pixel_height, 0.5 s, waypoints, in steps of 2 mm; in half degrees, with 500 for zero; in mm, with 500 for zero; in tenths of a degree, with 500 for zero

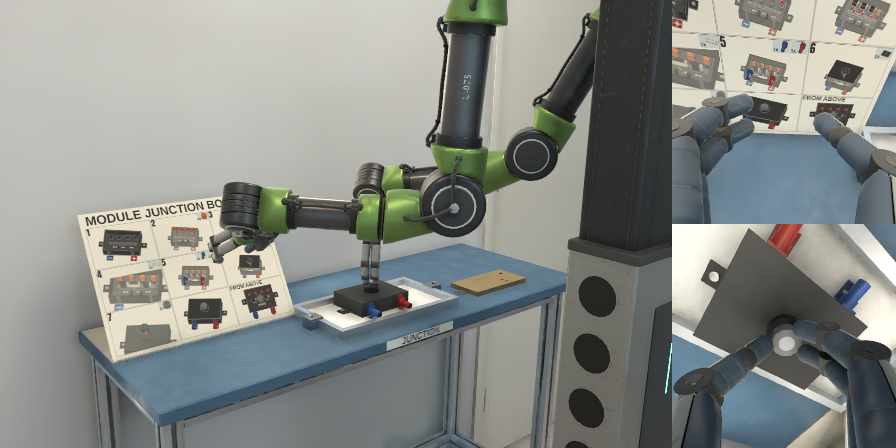R 87 501 1519, -2 100 -9, -20 -9 -98, 17, tips 0 -17 145, 12 16 147, -12 18 147. L -200 374 1297, -47 57 67, 82 0 57, 50, tips 0 34 146, 12 -33 146, -12 -32 147. Base. Camera 1434, 0 24 97, 100 0 0

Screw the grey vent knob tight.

R372276467500558500483t500512496i500491496m500489496 L233249530500500500499t500500500i500500500m500500500 B500500500
